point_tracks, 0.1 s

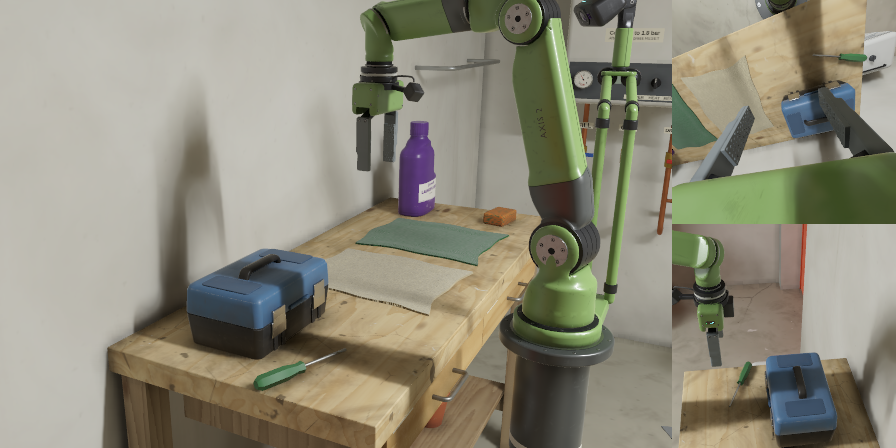R 73 -113 1207, 0 96 29, -52 24 -82, 87. Camera 1390, 0 -96 -28
0: (377.5, 91.9, 1.173)
1: (389.5, 155.1, 1.251)
2: (361.6, 165.0, 1.163)

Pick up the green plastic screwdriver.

0: (364.8, 111.3, 1.153)
1: (374.7, 176.6, 1.213)
2: (348.9, 182.4, 1.167)
